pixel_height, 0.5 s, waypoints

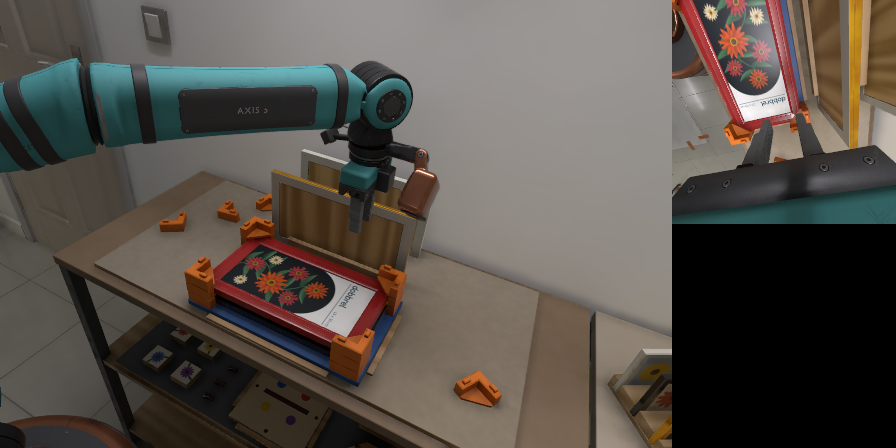R 76 423 622, 0 100 0, 46 0 89, 33. Camera 645, 4 57 82, 100 -8 0

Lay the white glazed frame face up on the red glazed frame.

R366154247503500498500
